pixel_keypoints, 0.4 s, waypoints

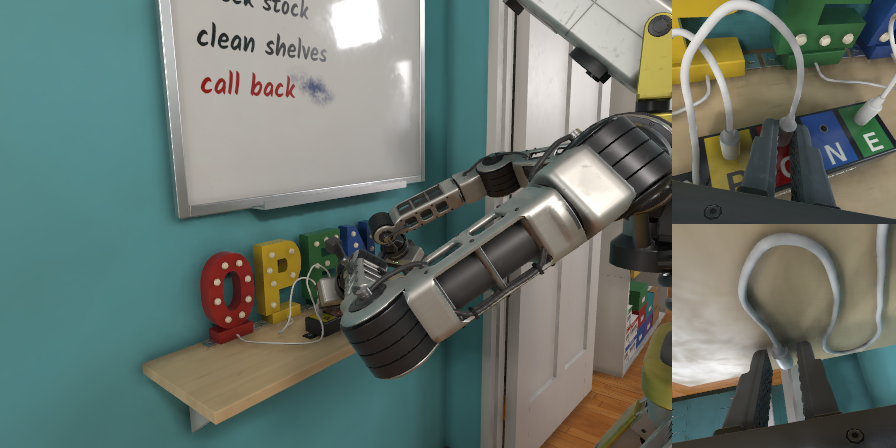R 214 144 1239, 50 64 58, -70 -10 71, 21. L -3 165 979, -25 41 87, 94 -9 32, 11. Camera 381, -4 -98 -17

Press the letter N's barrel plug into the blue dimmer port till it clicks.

R561539501582581507577579495 L514591499509614502486618497
